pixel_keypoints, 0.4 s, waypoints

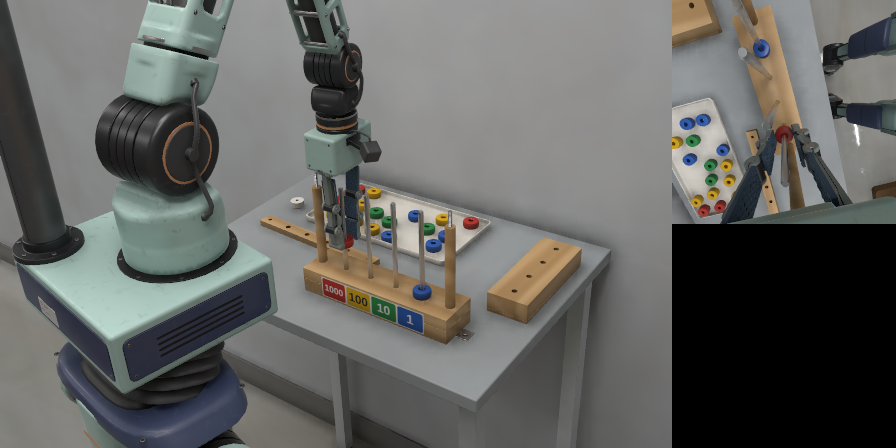R 14 12 1340, 6 87 48, -62 41 -67, 29. Base. Camera 781, -7 -87 -49

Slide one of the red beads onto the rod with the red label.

R504439513517528510501545514 B500499500
